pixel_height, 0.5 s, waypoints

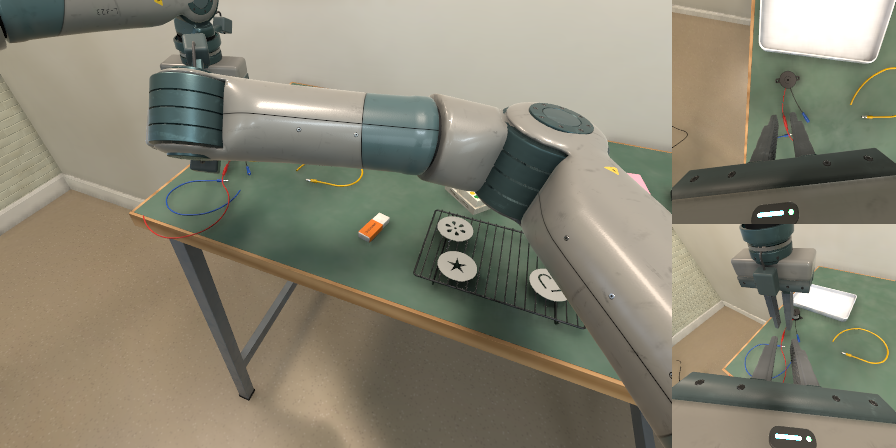R -187 324 510, -21 62 76, 97 21 9, 24. L -214 387 612, 0 100 0, 99 0 -11, 22. Camera 430, 0 69 72, 100 0 0

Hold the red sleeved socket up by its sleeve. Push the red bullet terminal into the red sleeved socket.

R219148106 L217119103500500500500
